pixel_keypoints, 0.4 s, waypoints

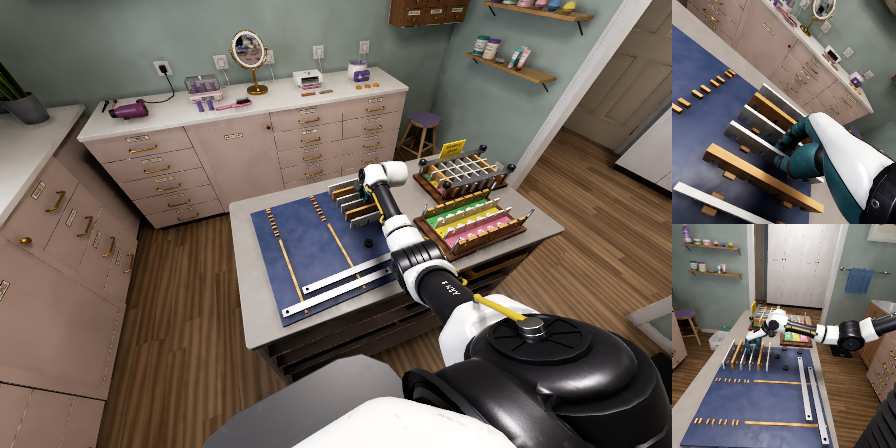R 106 -94 915, -1 62 78, -40 -72 57, 1, tips 15 40 125, 23 56 126, 7 56 125, -10 40 60, -21 40 55. Base. Head -26 48. Camera 674, 0 -67 -75

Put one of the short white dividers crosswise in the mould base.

R531420490528459494527457488t502517493i498492497m499494497r500501497l500500498 B500500500
